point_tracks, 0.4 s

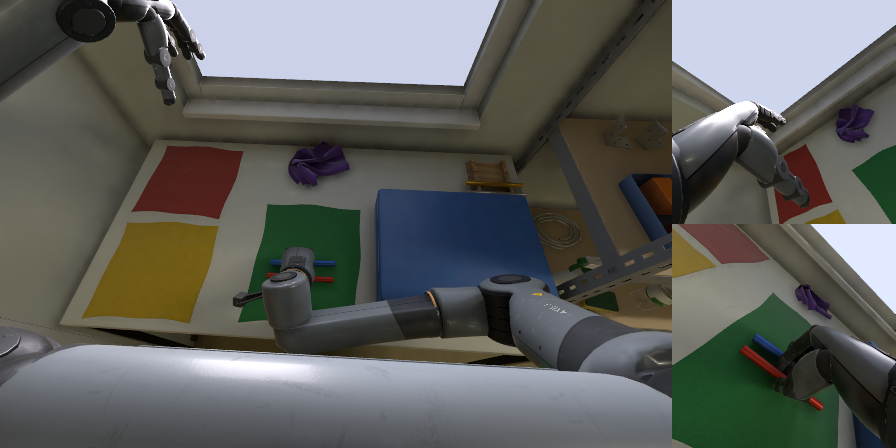R -93 123 679, 0 50 87, 3 -87 50, 9, tips 17 33 124, 25 59 125, 6 59 124, -13 57 121. L -247 -242 456, 0 50 87, -5 86 -50, 96, tips 17 13 122, 29 -106 123, 6 -107 125, -18 -107 121. Base. Head 3 60. Camera 1471, 0 -50 -87
0: (289.1, 254.4, 0.575)
1: (295.3, 280.8, 0.672)
2: (296.5, 268.9, 0.687)
3: (0.017, 0.033, 0.124)
4: (0.025, 0.059, 0.125)
5: (0.006, 0.059, 0.124)
6: (-0.013, 0.057, 0.121)
10: (134.0, -22.8, 0.352)
11: (167.2, 94.2, 0.427)
12: (190.8, 50.4, 0.485)
13: (0.017, 0.013, 0.122)
14: (0.029, -0.106, 0.123)
15: (0.006, -0.107, 0.125)
16: (-0.018, -0.107, 0.121)
base: (0.000, 0.000, 0.000)
head: (0.052, 1.046)

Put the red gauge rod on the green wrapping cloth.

0: (289.0, 254.4, 0.575)
1: (295.1, 282.0, 0.670)
2: (296.5, 267.9, 0.688)
3: (0.017, 0.030, 0.124)
4: (0.025, 0.063, 0.125)
5: (0.006, 0.063, 0.124)
6: (-0.014, 0.062, 0.121)
10: (134.2, -22.8, 0.352)
11: (167.4, 94.2, 0.427)
12: (191.0, 50.4, 0.485)
